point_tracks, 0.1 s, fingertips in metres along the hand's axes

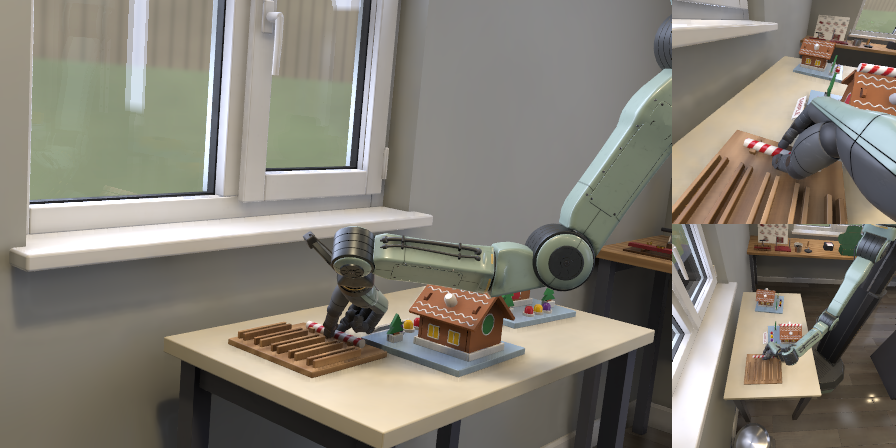R 1 201 1648, -44 76 48, 68 -7 73, 2, tips 20 41 149, 21 72 150, 8 52 89, -14 49 79. Base. Camera 501, 8 -98 -17
0: (364.0, 282.4, 1.591)
1: (331.7, 329.4, 1.640)
2: (339.4, 327.5, 1.656)
3 thumb: (0.020, 0.041, 0.149)
4 index: (0.021, 0.072, 0.150)
5 middle: (0.008, 0.052, 0.089)
6 ring: (-0.014, 0.049, 0.079)
base: (0.000, 0.000, 0.000)

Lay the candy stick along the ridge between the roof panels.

0: (363.9, 282.7, 1.592)
1: (332.0, 329.5, 1.641)
2: (339.1, 327.8, 1.656)
3 thumb: (0.020, 0.054, 0.145)
4 index: (0.023, 0.058, 0.146)
5 middle: (0.008, 0.052, 0.086)
6 ring: (-0.014, 0.049, 0.076)
